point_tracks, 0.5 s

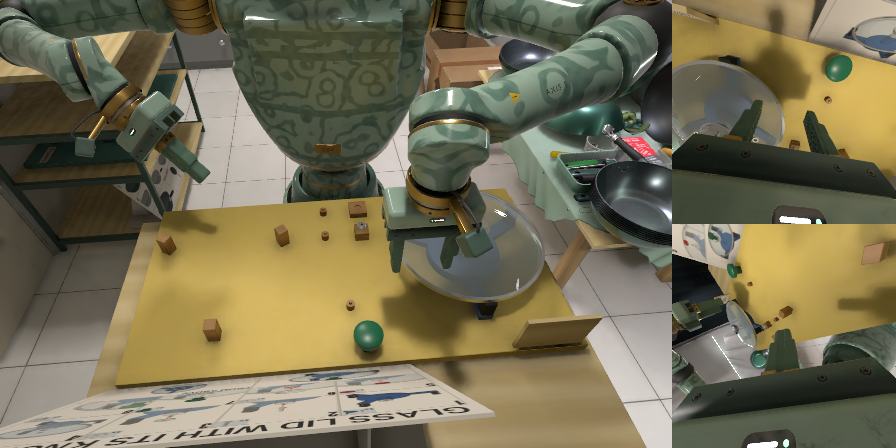R -215 -80 643, 67 66 34, -65 31 70, 0. L 117 49 559, 3 67 74, -100 7 -3, 59. Base. Camera 573, -2 -68 -74
0: (134.7, 115.4, 0.602)
1: (201.3, 169.7, 0.636)
2: (196.0, 174.7, 0.650)
10: (433.5, 195.9, 0.470)
11: (391.6, 261.3, 0.557)
12: (448.5, 256.9, 0.560)
base: (0.000, 0.000, 0.000)

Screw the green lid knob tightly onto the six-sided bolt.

0: (134.4, 115.7, 0.602)
1: (201.2, 169.8, 0.636)
2: (195.8, 174.9, 0.650)
10: (375.9, 256.3, 0.449)
11: (342.6, 315.0, 0.536)
12: (399.7, 310.5, 0.539)
